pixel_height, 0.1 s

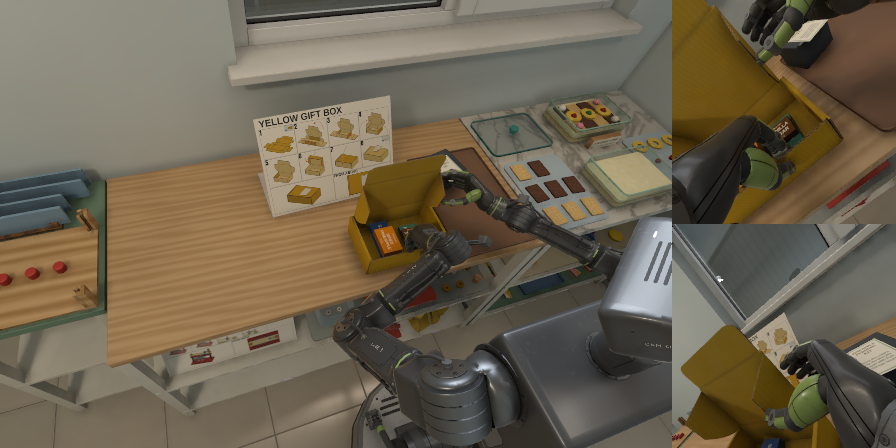R 366 807 705, -99 15 -6, -10 -25 96, 58, tips 15 10 125, 21 83 125, 4 83 125, -13 83 121, -28 85 109. L 316 921 571, 0 100 2, 19 2 -98, 0, tips 16 -40 124, 23 -52 124, 8 -51 125, -13 -49 121, -28 -50 109. Base. Camera 980, 6 82 58, 100 -7 0

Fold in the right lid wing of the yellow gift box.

R443188175500500500498t502501500i500500500l500500500 L420252047498500500500t504462478i497519490m496512493r501505498l500500500
